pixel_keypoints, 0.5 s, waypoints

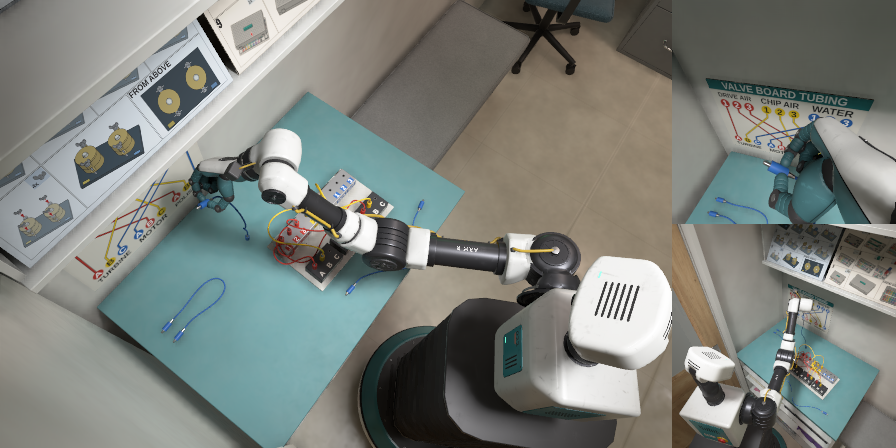R -271 -41 1001, -41 75 52, -78 -58 22, 3, tips 18 32 106, 19 54 108, 7 44 66, -10 42 59, -21 40 53. Base. Camera 1272, 5 -41 -91

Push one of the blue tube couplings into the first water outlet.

R384401500368468511363460509t500501499i500496498m500500499r500500499l500500500 B500500500
